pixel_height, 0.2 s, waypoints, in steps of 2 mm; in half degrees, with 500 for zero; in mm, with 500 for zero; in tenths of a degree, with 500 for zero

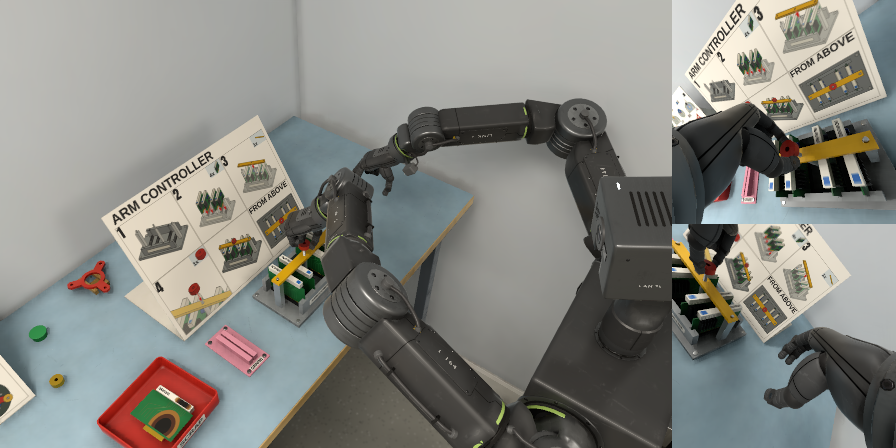R 88 816 941, 0 100 0, -94 0 34, 44, tips 13 11 104, 20 68 105, 5 68 105, -8 34 55, -18 33 50. L -62 840 792, 0 100 0, 97 0 -24, 11, tips 13 -22 104, 13 -54 105, 5 -38 52, -9 -36 47, -18 -35 43. Base. Camera 1818, 0 70 71, 100 -1 0

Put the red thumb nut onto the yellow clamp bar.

R372188501500500500499t500500500i500499500m500499500r500500499l500500500 L302243488500500500489t501488497i502512497m500500500r500500500l500500500 B500500500
